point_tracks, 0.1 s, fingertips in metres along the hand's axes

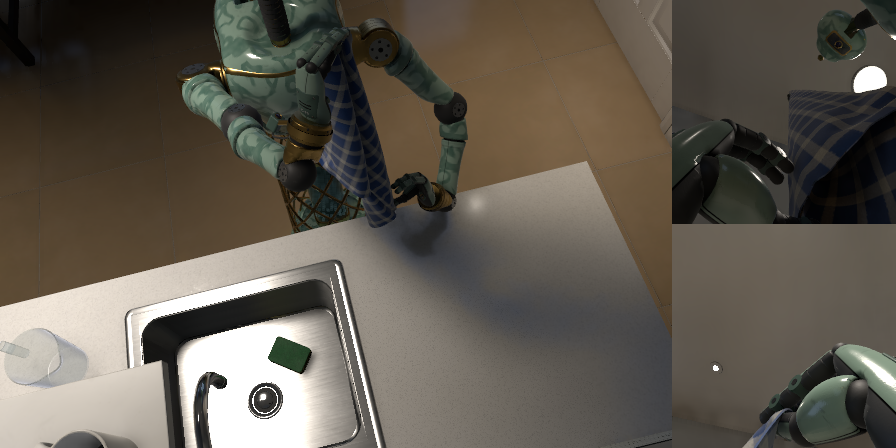R 1 -254 769, 51 -86 9, -23 -24 -95, 0, tips 9 36 104, 18 37 104, 2 42 107. L 120 -60 1180, -83 34 -45, -19 57 80, 41, tips 13 -12 105, 18 -66 105, 4 -66 105. Camera 2182, -11 -41 -91
0: (289.7, 109.0, 0.758)
1: (337.3, 38.7, 0.779)
2: (334.0, 30.6, 0.760)
3 thumb: (0.009, 0.036, 0.104)
4 index: (0.018, 0.037, 0.104)
5 middle: (0.002, 0.042, 0.107)
10: (435.8, 176.4, 1.234)
11: (388.7, 203.2, 1.205)
12: (396.8, 185.0, 1.156)
13 thumb: (0.013, -0.012, 0.105)
14 index: (0.018, -0.066, 0.105)
15 middle: (0.004, -0.066, 0.105)

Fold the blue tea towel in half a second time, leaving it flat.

0: (289.4, 109.2, 0.758)
1: (336.9, 38.7, 0.779)
2: (333.5, 30.6, 0.760)
3 thumb: (0.016, 0.066, 0.088)
4 index: (0.015, 0.021, 0.094)
5 middle: (0.005, 0.028, 0.099)
10: (436.6, 174.0, 1.226)
11: (389.1, 200.9, 1.197)
12: (397.4, 182.3, 1.147)
14 index: (0.018, -0.067, 0.105)
